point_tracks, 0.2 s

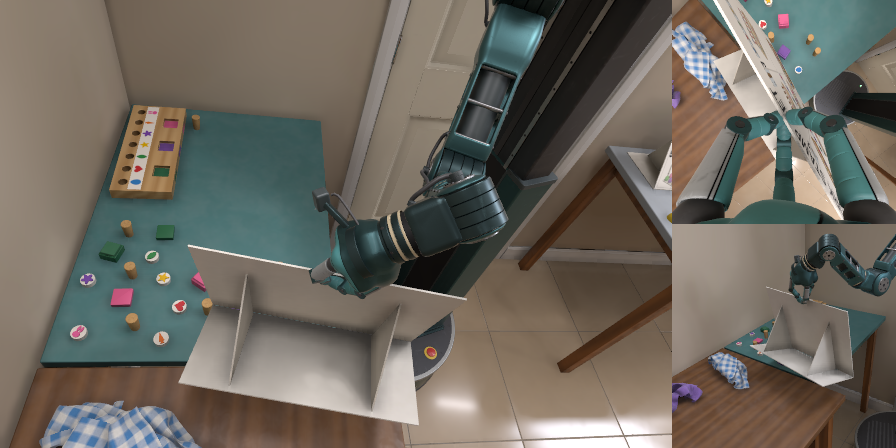R -7 79 647, -42 37 83, 86 -14 50, 0, tips 0 -7 151, 9 5 151, -5 3 152. Base. Camera 919, 16 -62 -77
0: (370.0, 250.3, 0.548)
1: (324.7, 277.5, 0.642)
2: (336.4, 274.8, 0.652)
3: (0.000, -0.007, 0.151)
4: (0.009, 0.005, 0.151)
5: (-0.005, 0.003, 0.152)
base: (0.000, 0.000, 0.000)

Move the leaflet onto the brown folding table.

0: (406.0, 270.9, 0.538)
1: (348.8, 300.4, 0.625)
2: (368.3, 292.5, 0.645)
3: (0.000, 0.012, 0.140)
4: (-0.013, -0.007, 0.135)
5: (0.019, -0.011, 0.132)
